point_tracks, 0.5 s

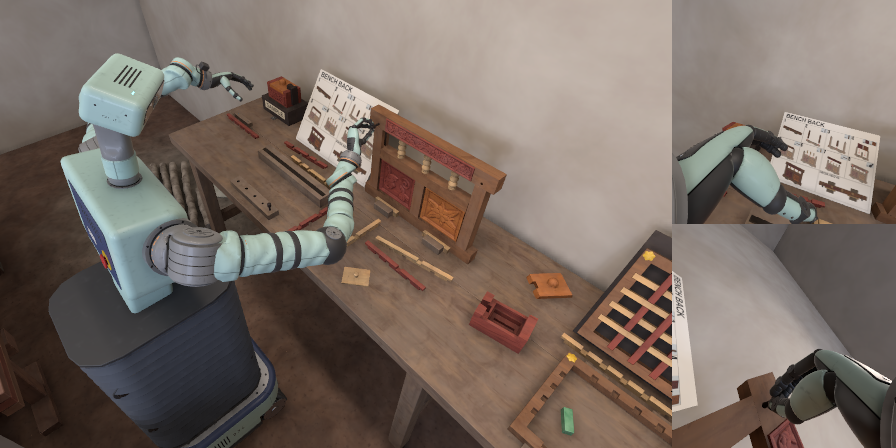R 105 -296 1250, 73 -48 49, -33 -87 -36, 3, tips 12 31 104, 19 42 104, 4 50 105. L -301 -434 1336, 80 54 27, -25 70 -67, 69, tips 12 2 105, 20 -80 106, 5 -81 105. Base. Camera 1001, 0 -69 -72
0: (341.0, 141.9, 1.192)
1: (370.2, 130.6, 1.254)
2: (368.0, 123.6, 1.246)
3: (0.012, 0.031, 0.104)
4: (0.019, 0.042, 0.104)
5: (0.004, 0.050, 0.105)
10: (211.6, 67.5, 1.303)
11: (238.1, 97.7, 1.306)
12: (248.9, 84.7, 1.366)
13: (0.012, 0.002, 0.105)
14: (0.020, -0.080, 0.106)
15: (0.005, -0.081, 0.105)
base: (0.000, 0.000, 0.000)

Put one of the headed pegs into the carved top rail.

0: (344.4, 139.9, 1.198)
1: (373.2, 128.4, 1.260)
2: (371.3, 122.2, 1.253)
3: (0.011, 0.047, 0.097)
4: (0.018, 0.039, 0.103)
5: (0.004, 0.036, 0.098)
10: (211.6, 67.5, 1.303)
11: (238.0, 97.8, 1.305)
12: (248.9, 84.7, 1.366)
13: (0.013, 0.002, 0.105)
